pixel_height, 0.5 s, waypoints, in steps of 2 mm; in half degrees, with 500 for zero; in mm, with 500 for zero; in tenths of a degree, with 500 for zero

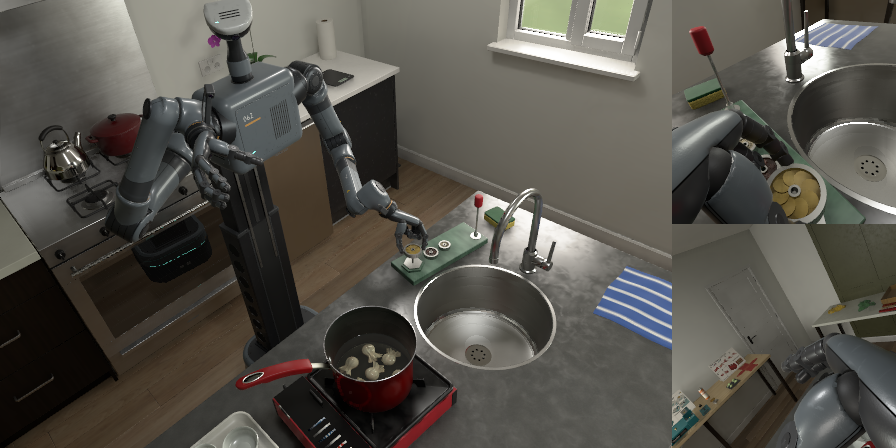R -243 516 824, 83 37 -40, -42 -5 -91, 96, tips 17 -13 122, 29 106 123, 6 107 125, -18 107 121. L 131 1095 1222, 6 89 -44, -97 -5 -24, 35, tips 17 -9 123, 26 -78 125, 6 -45 65, -13 -42 58. Base. Camera 2100, -7 62 78, 99 11 0

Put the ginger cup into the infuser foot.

R240174792t500500500 L412254485500500500485t501492500i499507499m500500500r500500500 B500500500
